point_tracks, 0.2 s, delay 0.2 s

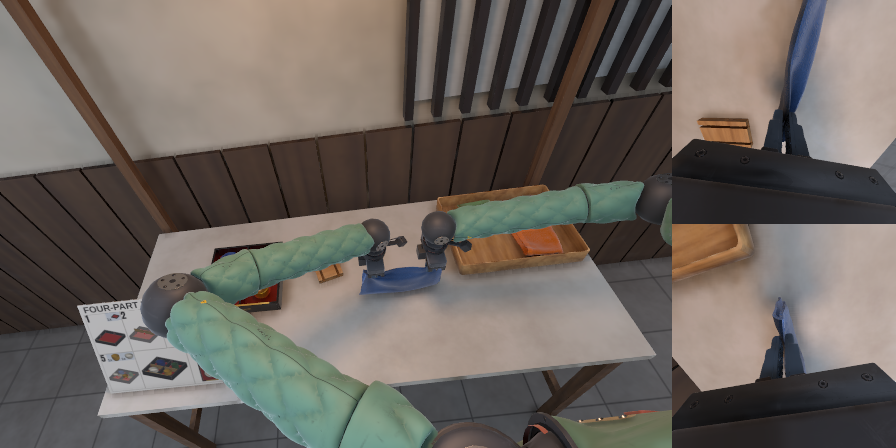R 288 131 1118, 9 58 81, 7 80 -59, 5. L 117 150 1123, 9 58 81, 8 81 -59, 6. Base. Camera 1878, -10 -66 -74
0: (433.2, 244.8, 1.021)
1: (427.5, 262.0, 1.125)
2: (429.3, 269.2, 1.110)
10: (372.6, 251.5, 1.026)
11: (373.4, 275.4, 1.115)
12: (372.3, 267.8, 1.131)
base: (0.000, 0.000, 0.000)

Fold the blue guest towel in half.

0: (437.6, 266.6, 0.997)
1: (430.2, 276.0, 1.110)
2: (432.1, 284.4, 1.097)
10: (375.9, 273.3, 1.003)
11: (375.7, 290.3, 1.103)
12: (374.5, 281.8, 1.116)
